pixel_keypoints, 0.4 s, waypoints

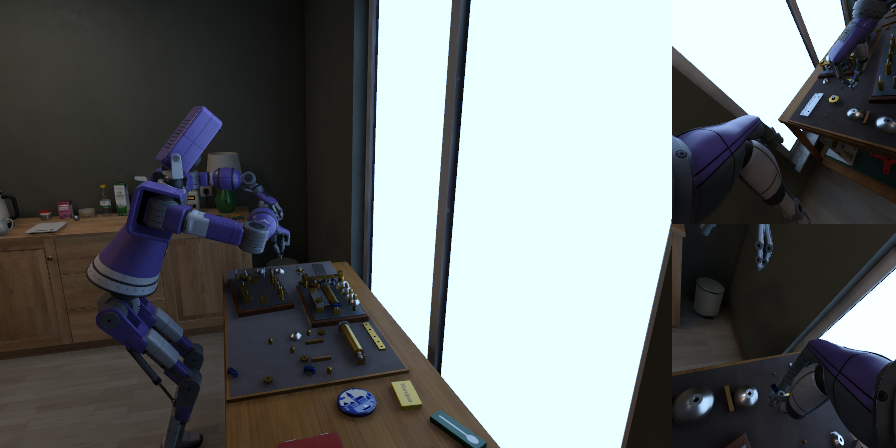R -251 119 1888, 2 96 28, 58 -24 78, 1, tips 15 35 124, 16 58 126, 7 45 65, -10 42 58. L -344 -30 2137, 0 96 27, -96 -7 26, 96, tips 15 12 123, 21 -106 124, 4 -106 125, -13 -107 122. Base. Camera 748, 0 -96 -27

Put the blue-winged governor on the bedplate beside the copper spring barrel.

R428502463429542466431541462t501511497i502490496m500500498r500501498 L431455500422489500443491500 B500500500
